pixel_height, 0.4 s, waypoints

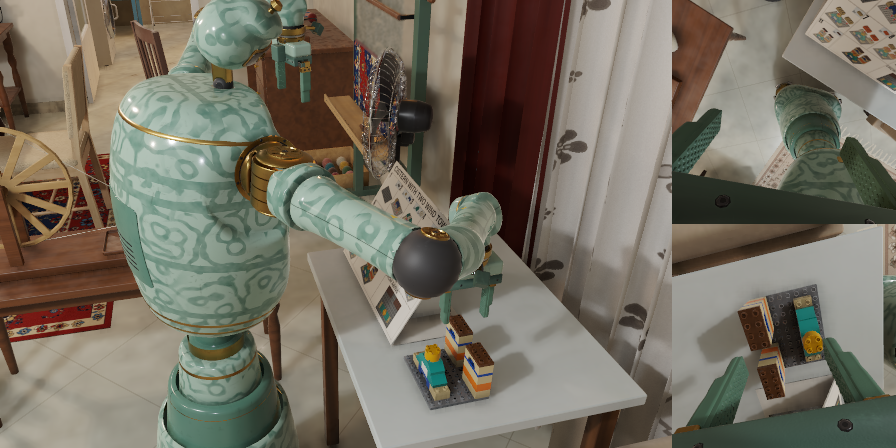R 236 728 953, 0 100 -1, -97 -1 -24, 70. L -109 448 1471, 0 100 2, 53 2 -85, 110. Base. Camera 932, -1 49 87, 100 1 0

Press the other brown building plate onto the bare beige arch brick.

done
